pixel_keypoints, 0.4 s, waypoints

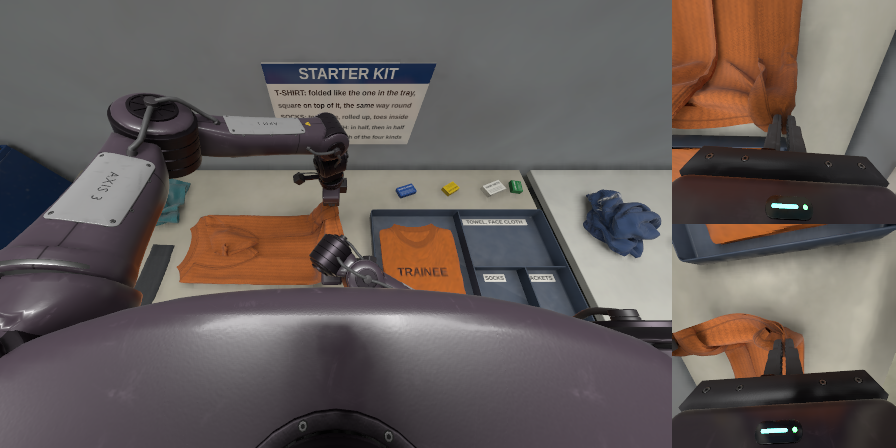R -11 117 640, 0 27 96, 1 96 -27, 4. L -14 -76 735, 0 36 93, -1 -93 36, 7. Base. Head 0 63. Camera 801, 0 -45 -89

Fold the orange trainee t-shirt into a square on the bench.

R496552500496551502496568498 L495434500496460497496467502 B500505500 E500500
